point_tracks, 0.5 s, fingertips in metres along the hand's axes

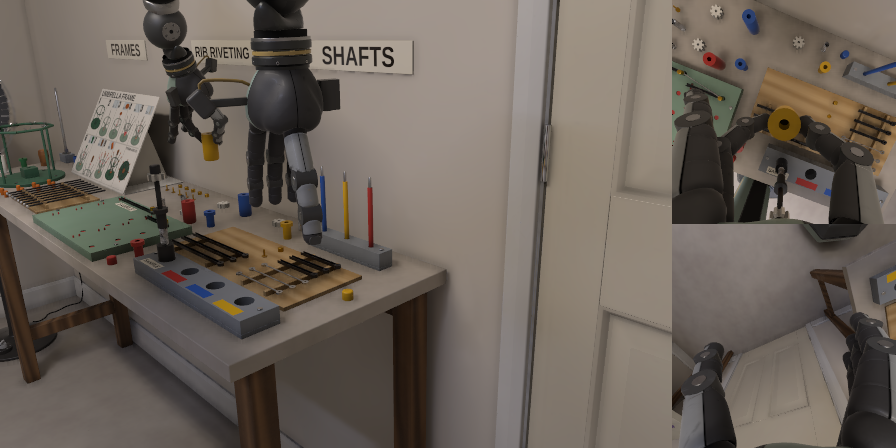R -48 -18 662, 4 95 31, -33 -29 90, 126, tips 0 -75 145, 23 74 147, 0 74 147, -23 74 147. L -261 -179 1263, 20 76 62, 86 16 -48, 25, tips 0 23 144, 23 -84 143, 0 -20 146, -23 -84 143. Base. Camera 465, -4 -95 -32
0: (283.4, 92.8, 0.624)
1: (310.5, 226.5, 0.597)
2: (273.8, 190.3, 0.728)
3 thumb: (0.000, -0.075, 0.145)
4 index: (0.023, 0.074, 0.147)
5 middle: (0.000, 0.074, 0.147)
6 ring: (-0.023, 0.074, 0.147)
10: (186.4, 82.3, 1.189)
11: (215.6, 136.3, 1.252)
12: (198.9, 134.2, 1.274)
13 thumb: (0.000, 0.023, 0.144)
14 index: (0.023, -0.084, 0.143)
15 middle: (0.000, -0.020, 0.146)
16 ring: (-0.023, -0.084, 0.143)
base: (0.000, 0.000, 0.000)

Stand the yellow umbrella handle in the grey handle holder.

0: (283.3, 93.0, 0.624)
1: (310.6, 226.9, 0.596)
2: (273.8, 190.5, 0.727)
10: (184.8, 79.8, 1.073)
11: (215.0, 139.3, 1.137)
12: (203.5, 137.3, 1.154)
13 thumb: (0.000, 0.009, 0.140)
14 index: (0.023, -0.089, 0.139)
15 middle: (0.000, -0.001, 0.138)
16 ring: (-0.023, -0.089, 0.139)
